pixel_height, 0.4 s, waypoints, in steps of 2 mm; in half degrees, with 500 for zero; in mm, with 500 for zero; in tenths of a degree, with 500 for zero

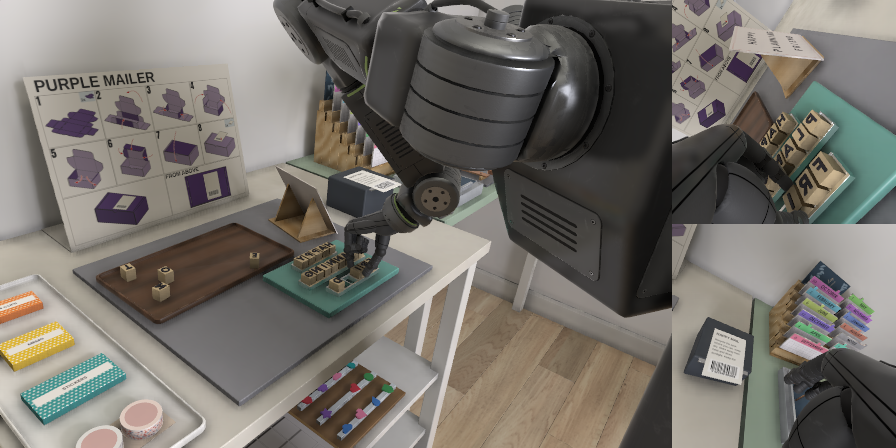R 253 225 964, 0 100 0, -37 0 93, 81, tips 13 -10 103, 18 89 104, 3 90 105, -11 90 102, -24 88 86. L 77 428 735, -17 98 -14, 78 4 -63, 11, tips 12 -23 105, 13 -55 106, 6 -38 52, -8 -35 47, -19 -35 42. Base. Camera 1275, 4 43 90, 100 -9 0

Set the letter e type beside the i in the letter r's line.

R454122525500500500500 L353253435500505497503t500502500i500498500m500500505r500501503l500501503 B500500500
